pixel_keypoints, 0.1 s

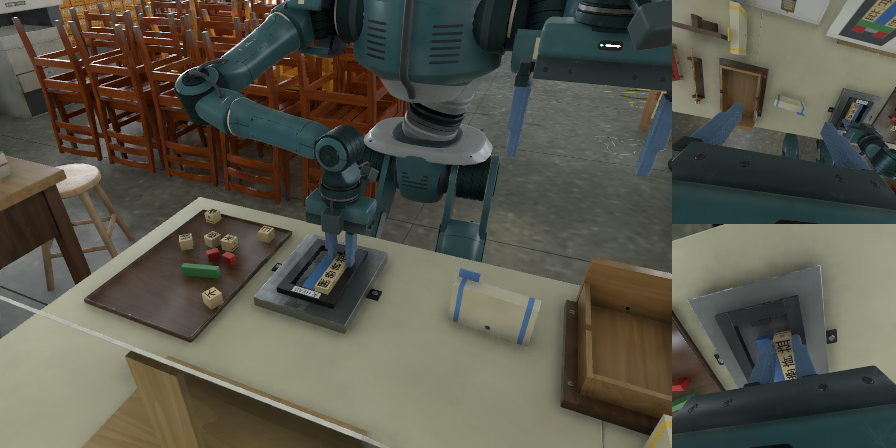R 10 59 812, 2 85 53, 91 21 -35, 23. L 244 -73 458, 2 84 54, -91 -21 36, 110. Base. Camera 538, -2 -84 -54

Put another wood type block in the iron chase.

R504461499491542502518553497 L775200500
